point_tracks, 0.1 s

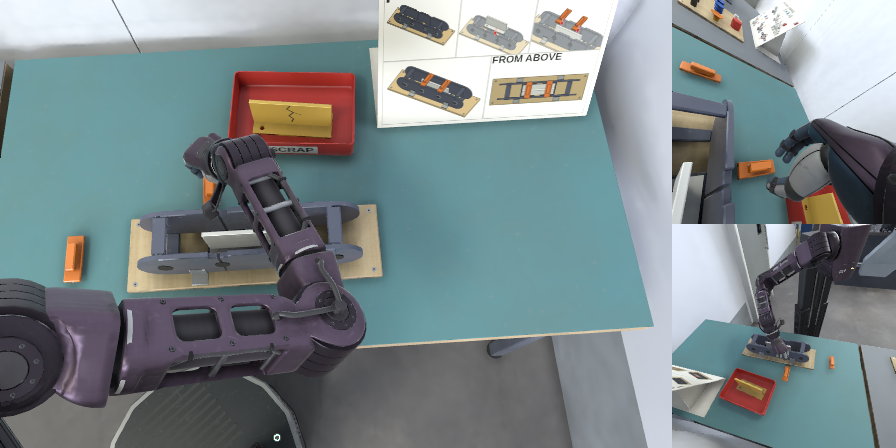R -211 -79 956, -1 31 95, -79 -58 18, 26, tips 12 20 105, 20 58 106, 5 58 105, -8 34 56, -18 33 50. Base. Camera 1006, -1 -34 -94
0: (193.8, 144.9, 0.842)
1: (220.3, 183.8, 0.952)
2: (200.0, 168.4, 0.960)
3: (0.012, 0.020, 0.105)
4: (0.020, 0.058, 0.106)
5: (0.005, 0.058, 0.105)
6: (-0.008, 0.034, 0.056)
7: (-0.018, 0.033, 0.050)
base: (0.000, 0.000, 0.000)

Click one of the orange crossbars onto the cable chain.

0: (189.1, 139.1, 0.861)
1: (217.2, 176.4, 0.972)
2: (194.4, 165.1, 0.978)
5: (0.005, 0.059, 0.105)
6: (-0.009, 0.034, 0.055)
7: (-0.017, 0.033, 0.049)
